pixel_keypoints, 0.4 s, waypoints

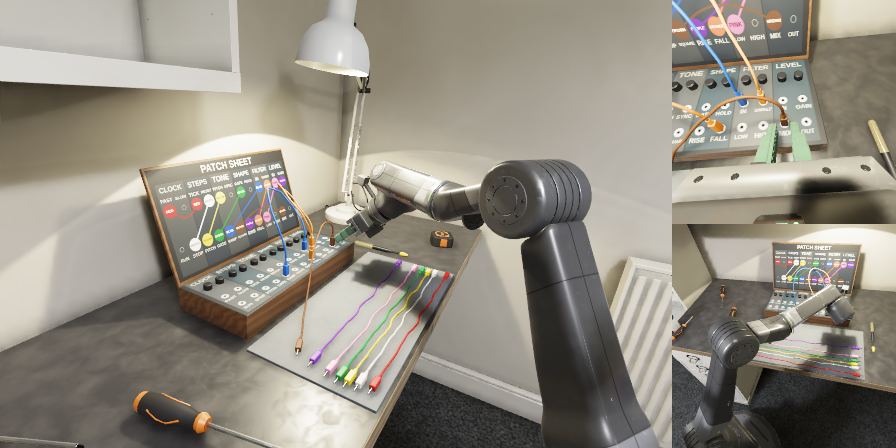R 15 33 958, -67 48 57, 50 -28 82, 17. Camera 1183, 5 -94 -33

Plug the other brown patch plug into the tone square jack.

R537472423504523422514521422
